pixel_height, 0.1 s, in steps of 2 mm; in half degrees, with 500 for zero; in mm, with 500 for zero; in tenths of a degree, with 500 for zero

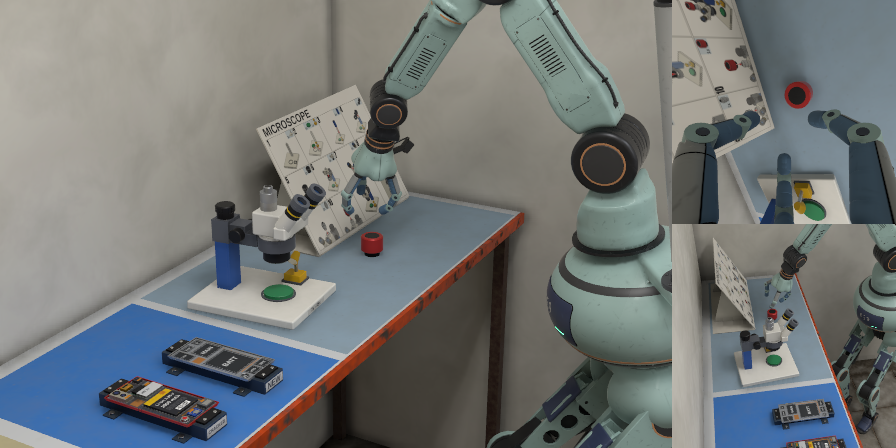R 50 792 2132, -18 93 33, 17 36 -92, 63, tips 0 -39 147, 34 19 146, -34 20 146. Base. Camera 1683, 0 37 93, 100 1 0

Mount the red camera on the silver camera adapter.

R372213428498511491501t500500500i500500500m500500500 B500500500
